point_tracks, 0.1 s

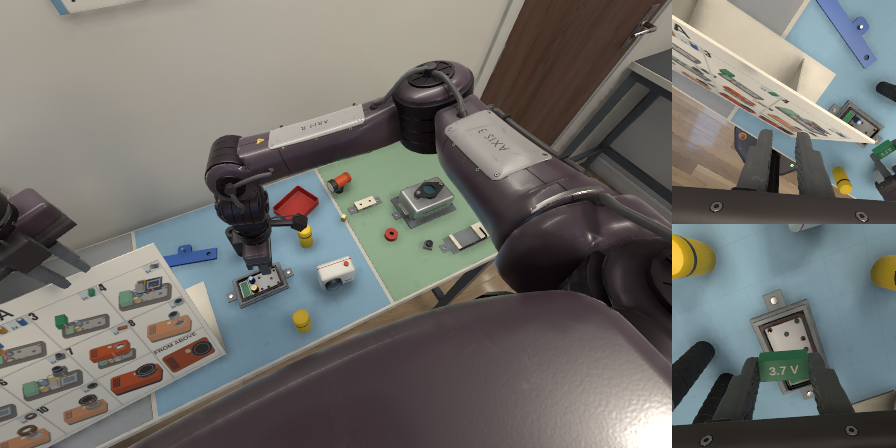R -157 80 671, -3 55 84, 18 83 -53, 41. L -380 68 429, 0 54 84, 57 -69 45, 19. Base. Camera 716, 0 -54 -84
0: (253.9, 230.7, 0.570)
1: (263.6, 247.1, 0.687)
2: (265.0, 271.5, 0.654)
10: (-14.0, 225.8, 0.329)
11: (81.1, 260.6, 0.438)
12: (54.6, 281.7, 0.421)
base: (0.000, 0.000, 0.000)

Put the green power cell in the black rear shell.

0: (231.6, 247.7, 0.579)
1: (244.2, 263.1, 0.693)
2: (248.4, 283.0, 0.667)
10: (-14.4, 226.0, 0.329)
11: (80.9, 260.8, 0.438)
12: (54.4, 281.9, 0.421)
